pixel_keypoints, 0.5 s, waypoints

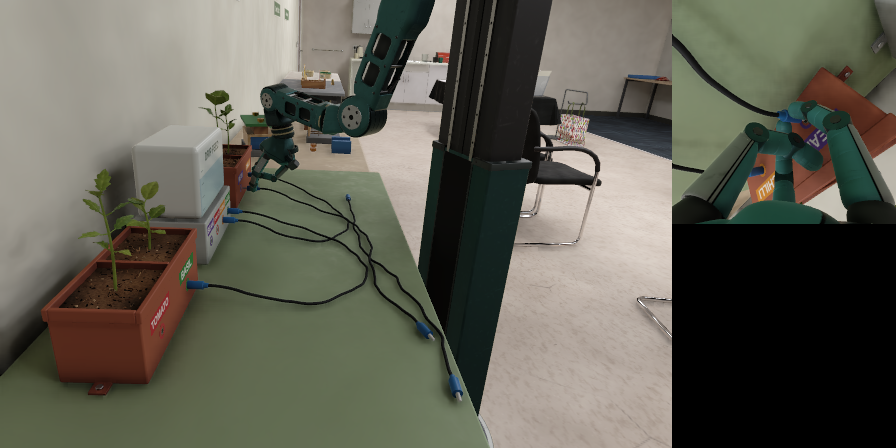R -213 -103 1279, -52 80 28, -85 -47 -25, 21, tips 0 29 106, 13 7 154, -11 7 153. Base. Camera 434, 5 -93 -37

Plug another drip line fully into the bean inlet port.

R439386502422445500414438503t500500500i487493494m512492493 B500500500
